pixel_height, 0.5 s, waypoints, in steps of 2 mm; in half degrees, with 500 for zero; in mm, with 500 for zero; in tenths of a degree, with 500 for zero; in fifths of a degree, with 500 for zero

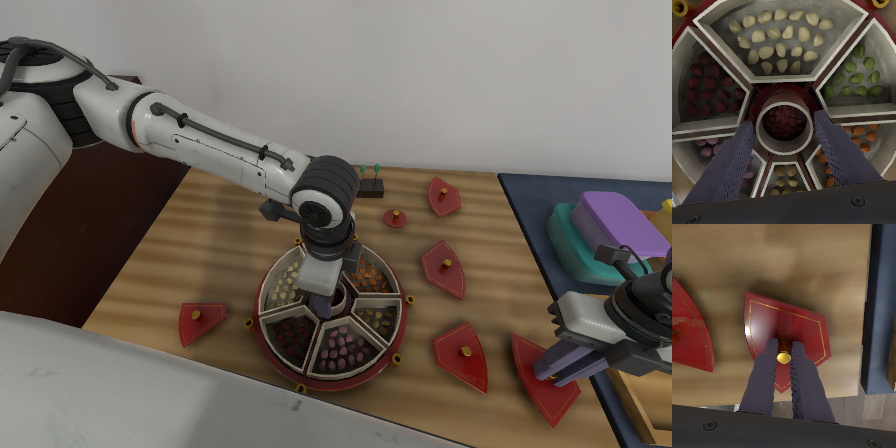R 348 475 69, -7 98 -18, 94 0 -35, 14. L -11 453 196, 0 100 0, 27 0 96, 65. Base. Head 14 52. Camera 1274, 0 78 62, 100 0 0

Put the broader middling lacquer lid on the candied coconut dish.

R498358423499436500493 L309288422499515497469 B500500500
